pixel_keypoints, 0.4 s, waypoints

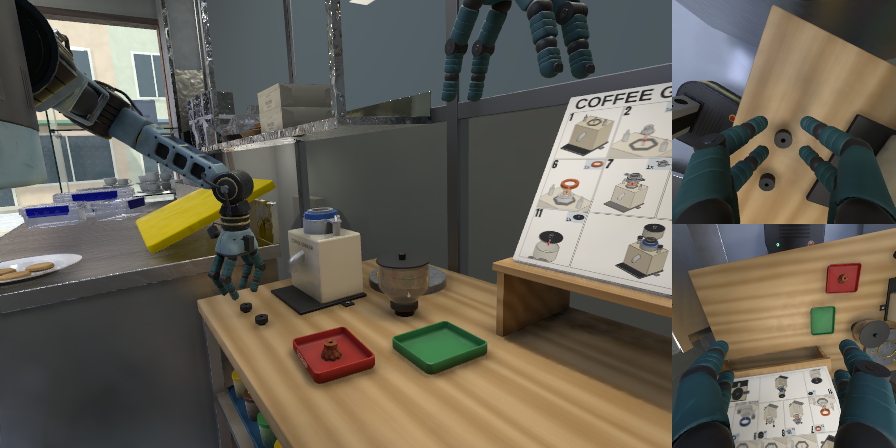R 171 -147 379, 6 98 18, -36 -15 92, 112, tips 19 -66 131, 19 66 131, -19 66 131, -19 -66 131. L -212 138 825, -1 97 23, 60 -18 78, 33, tips 19 25 131, 19 -25 131, -19 -25 131, -19 25 131. Base. Camera 324, -6 -98 -18

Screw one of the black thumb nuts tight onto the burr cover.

R671111500728257500624299500 L402535507415607510393620504t500500500i500500501m500500500r500500500 B500500500
